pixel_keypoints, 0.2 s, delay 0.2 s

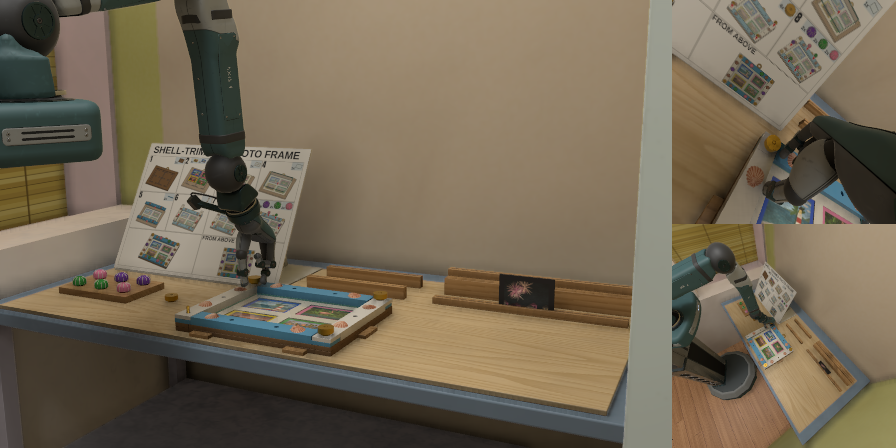R -160 107 1547, -7 99 8, 58 -3 81, 25, tips 15 19 124, 15 73 126, 7 43 74. Base. Camera 1259, -1 -98 -19

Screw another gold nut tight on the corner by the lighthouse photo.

R405490522414580521423571528t500500500i500501500m500500500
